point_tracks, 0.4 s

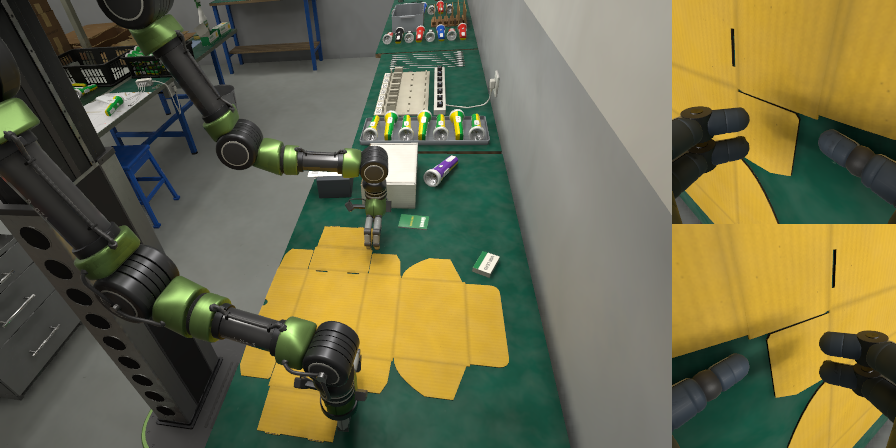R 30 323 827, 19 25 95, 9 -97 23, 48, tips 0 -33 129, 12 32 131, -12 32 131. L 106 67 1130, -3 100 7, 22 -6 97, 47, tips 0 33 129, 12 -31 131, -12 -31 131. Base. Camera 796, -11 -77 -63
0: (339.1, 391.6, 0.713)
1: (348.6, 400.9, 0.819)
2: (351.3, 365.4, 0.835)
3: (0.000, -0.033, 0.129)
4: (0.012, 0.032, 0.131)
5: (-0.012, 0.032, 0.131)
10: (375.0, 203.7, 1.122)
11: (374.8, 245.9, 1.162)
12: (371.7, 248.7, 1.097)
13: (0.000, 0.033, 0.129)
14: (0.012, -0.031, 0.131)
15: (-0.012, -0.031, 0.131)
base: (0.000, 0.000, 0.000)

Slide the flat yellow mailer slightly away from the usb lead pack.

0: (323.6, 390.6, 0.721)
1: (335.2, 400.1, 0.827)
2: (338.1, 364.9, 0.843)
4: (0.012, 0.032, 0.130)
5: (-0.012, 0.032, 0.130)
10: (365.0, 204.6, 1.130)
11: (365.2, 246.4, 1.171)
12: (361.5, 249.3, 1.105)
13: (0.000, 0.032, 0.130)
14: (0.012, -0.032, 0.131)
15: (-0.012, -0.032, 0.131)
